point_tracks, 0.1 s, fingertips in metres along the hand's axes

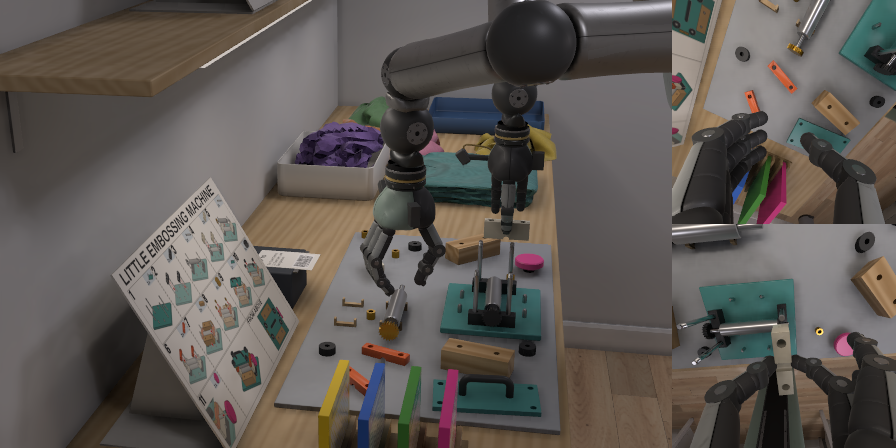R 306 -5 1714, 1 93 36, 19 -35 92, 12, tips 0 -16 144, 23 77 145, 0 14 146, -23 87 141. L 101 80 1450, 0 94 35, 97 -8 21, 38, tips 0 28 145, 23 -27 147, 0 -27 147, -23 -27 147. Base. Camera 765, -1 -94 -35
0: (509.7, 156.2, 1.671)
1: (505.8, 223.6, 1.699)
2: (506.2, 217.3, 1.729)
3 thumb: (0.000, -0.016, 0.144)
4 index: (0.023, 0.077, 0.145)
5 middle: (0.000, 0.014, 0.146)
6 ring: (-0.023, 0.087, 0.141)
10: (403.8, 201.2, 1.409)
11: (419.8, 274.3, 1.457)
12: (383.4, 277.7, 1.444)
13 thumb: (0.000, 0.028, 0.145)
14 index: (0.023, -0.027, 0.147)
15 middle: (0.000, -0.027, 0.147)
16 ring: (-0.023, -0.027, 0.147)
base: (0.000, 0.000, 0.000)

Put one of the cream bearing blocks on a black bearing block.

0: (507.8, 157.0, 1.673)
1: (504.0, 223.1, 1.706)
2: (504.3, 219.2, 1.725)
3 thumb: (0.000, -0.002, 0.139)
5 middle: (0.000, -0.007, 0.136)
10: (403.8, 201.3, 1.408)
11: (420.0, 274.4, 1.456)
12: (383.3, 277.8, 1.444)
13 thumb: (0.000, 0.029, 0.145)
15 middle: (0.000, -0.028, 0.147)
16 ring: (-0.023, -0.028, 0.147)
